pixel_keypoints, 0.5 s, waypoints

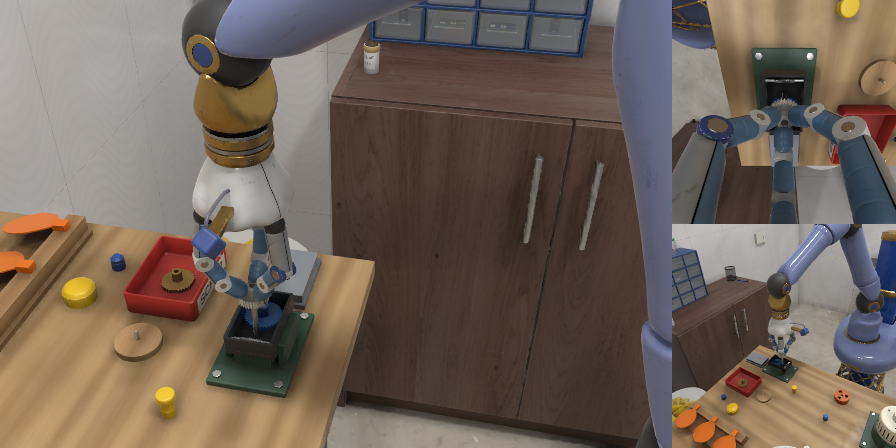R -82 56 751, 1 80 59, -74 -40 55, 8, tips 0 -12 146, 11 6 146, -10 5 147. Camera 600, -1 -80 -60

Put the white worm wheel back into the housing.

R408443508424601510410588504t500508496i488493493m512494493
